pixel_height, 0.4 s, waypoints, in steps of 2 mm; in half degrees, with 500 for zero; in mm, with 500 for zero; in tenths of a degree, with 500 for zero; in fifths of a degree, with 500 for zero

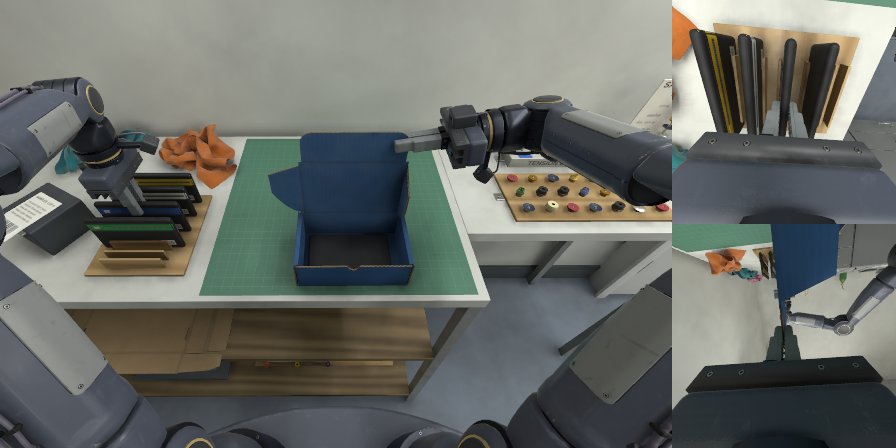R 111 321 458, -99 17 0, 0 0 -100, 2. L -404 471 458, 0 100 0, 0 0 -100, 12. Base. Head 0 49. Camera 1379, 0 76 66, 100 0 0

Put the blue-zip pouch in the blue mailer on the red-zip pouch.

R401143529500500499499 L134195468500500500498 B500500500
